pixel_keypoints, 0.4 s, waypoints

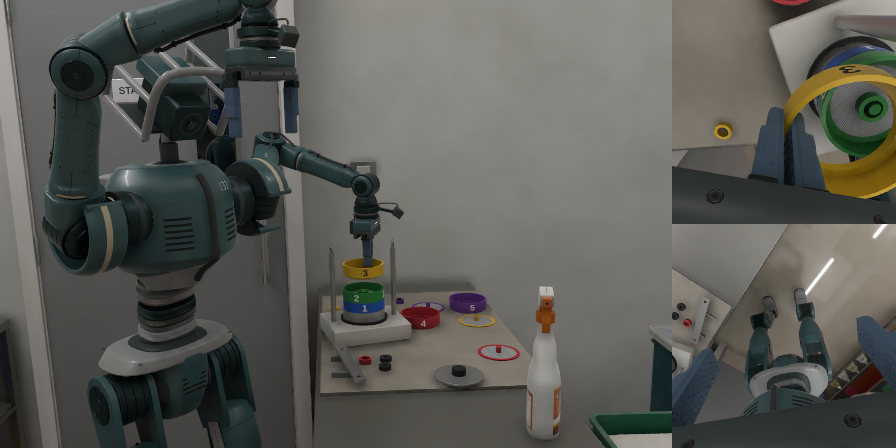R -113 -153 1013, 4 98 18, -65 16 -75, 110. L 87 101 1730, 4 98 19, -31 19 -93, 3. Base. Camera 601, -3 -98 -18

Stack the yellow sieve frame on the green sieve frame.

R424239500 L529500480529568482530565478 B500500500
